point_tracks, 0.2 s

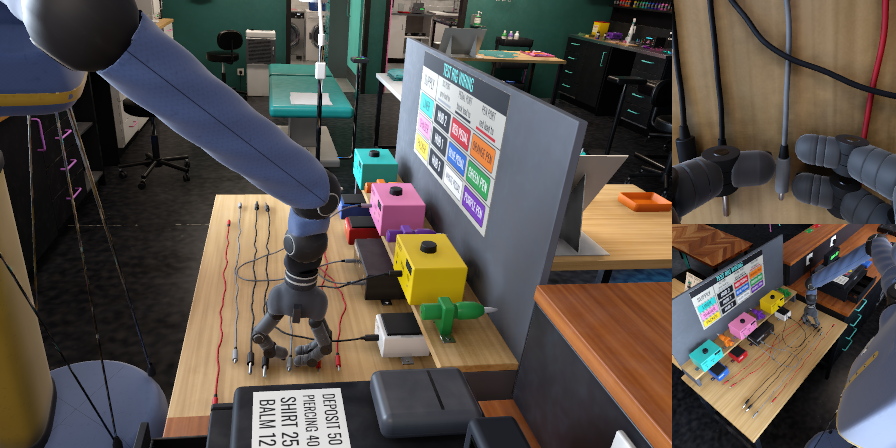R -90 265 1050, -14 89 43, 99 12 7, 12, tips 0 -18 157, 15 17 159, -15 17 160. Base. Camera 1501, 5 -90 -43
0: (296.1, 307.2, 0.998)
1: (281.3, 356.6, 1.049)
2: (297.5, 358.3, 1.051)
3: (0.000, -0.018, 0.157)
4: (0.015, 0.017, 0.159)
5: (-0.015, 0.017, 0.160)
base: (0.000, 0.000, 0.000)

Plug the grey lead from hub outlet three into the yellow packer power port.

0: (295.6, 309.1, 1.000)
1: (280.3, 358.2, 1.051)
2: (298.3, 359.9, 1.053)
3: (0.000, -0.020, 0.158)
4: (0.015, 0.018, 0.160)
5: (-0.015, 0.018, 0.160)
base: (0.000, 0.000, 0.001)
